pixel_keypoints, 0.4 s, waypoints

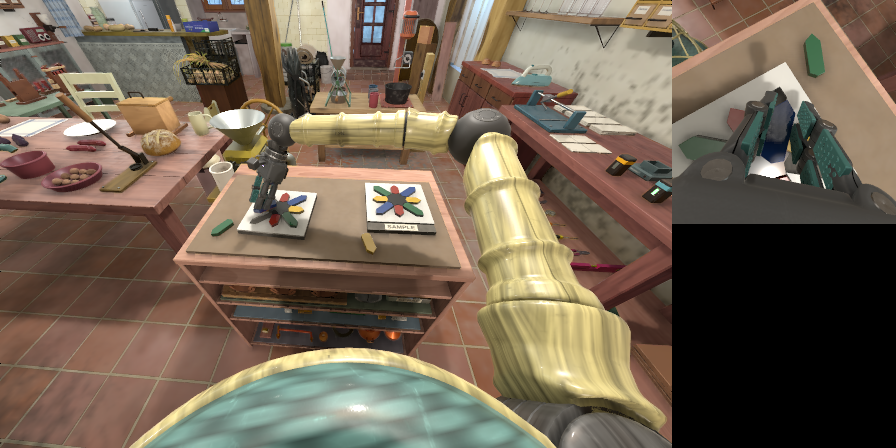R -243 -75 722, -42 81 41, -57 -59 57, 28. Head -9 45. Camera 553, 0 -70 -71

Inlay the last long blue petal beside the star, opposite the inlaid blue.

R430422488420476497418471475
